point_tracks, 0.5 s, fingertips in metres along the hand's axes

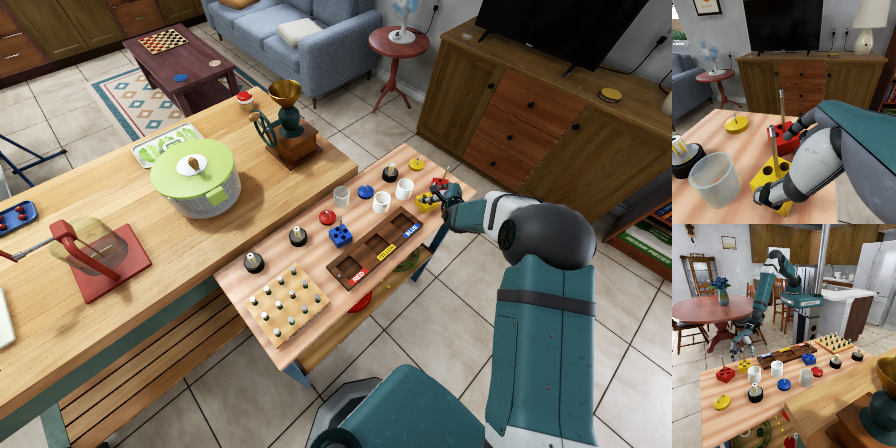R 317 -101 938, -40 -8 91, 81 -51 30, 48, tips 15 4 125, 15 90 125, 6 43 74. Base. Head 50 57. Camera 805, 0 -54 -84
0: (460.5, 191.7, 0.828)
1: (424.0, 197.3, 0.927)
2: (438.6, 187.5, 0.948)
3 thumb: (0.015, 0.004, 0.125)
4 index: (0.015, 0.090, 0.125)
5 middle: (0.006, 0.043, 0.074)
base: (0.000, 0.000, 0.000)
head: (0.872, 0.995)

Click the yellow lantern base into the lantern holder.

0: (457.8, 197.0, 0.848)
1: (422.3, 202.0, 0.947)
2: (436.7, 192.2, 0.968)
3 thumb: (0.015, 0.003, 0.124)
4 index: (0.015, 0.091, 0.125)
base: (0.000, 0.000, 0.001)
